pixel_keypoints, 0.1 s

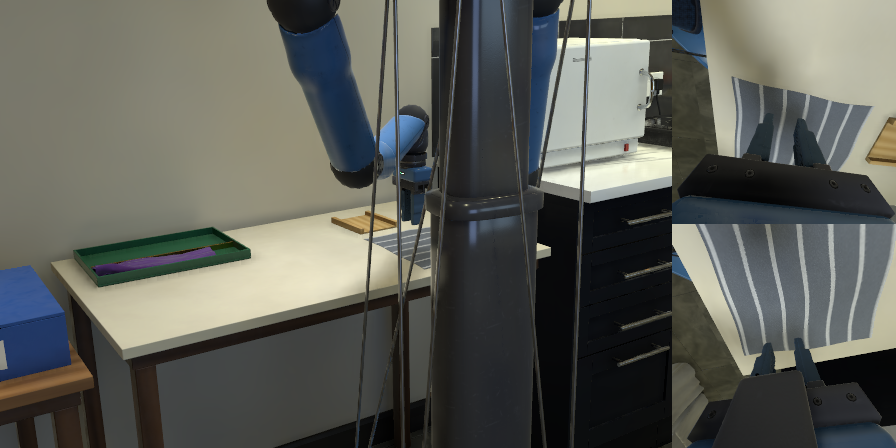R 347 -44 1944, 4 96 26, -47 -22 86, 30. L 176 -15 1860, 4 96 26, -47 -22 86, 30. Base. Camera 568, -4 -96 -26

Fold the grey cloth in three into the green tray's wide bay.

R641401500 L574415501 B500500500
